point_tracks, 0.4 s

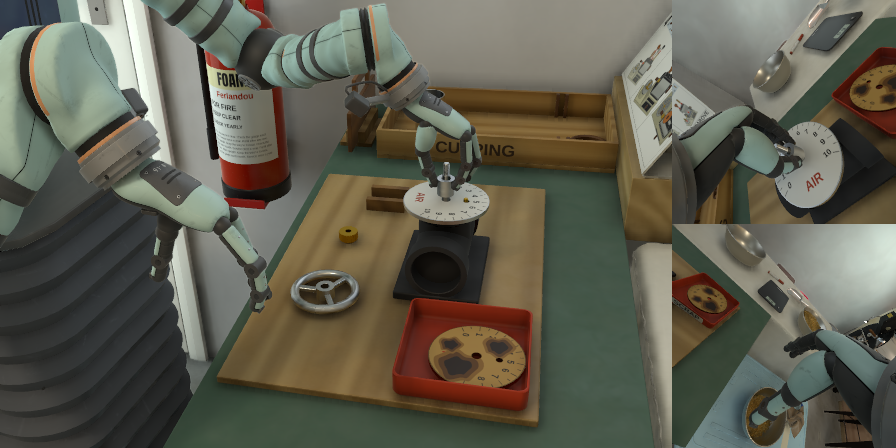R -108 49 640, 4 86 51, 92 16 -35, 81, tips 13 -10 103, 18 89 104, 3 90 105. L 140 -56 966, 7 86 50, -97 -7 24, 15, tips 13 -24 104, 18 -51 106, 4 -52 105. Base. Camera 599, -5 -86 -51
0: (186.6, 151.8, 0.579)
1: (156.7, 270.4, 0.658)
2: (260.3, 292.3, 0.623)
3: (0.013, -0.010, 0.103)
4: (0.018, 0.089, 0.104)
5: (0.003, 0.090, 0.105)
10: (446.1, 88.7, 0.905)
11: (431.7, 177.9, 0.970)
12: (459.2, 179.3, 0.961)
13: (0.013, -0.024, 0.104)
14: (0.018, -0.051, 0.106)
15: (0.004, -0.052, 0.105)
base: (0.000, 0.000, 0.000)

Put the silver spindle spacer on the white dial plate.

0: (186.7, 152.0, 0.579)
1: (156.8, 270.6, 0.658)
2: (260.4, 292.7, 0.623)
10: (446.0, 96.8, 0.910)
11: (437.4, 185.4, 0.973)
12: (453.4, 186.2, 0.968)
13: (0.014, -0.036, 0.101)
14: (0.017, -0.043, 0.103)
15: (0.004, -0.049, 0.104)
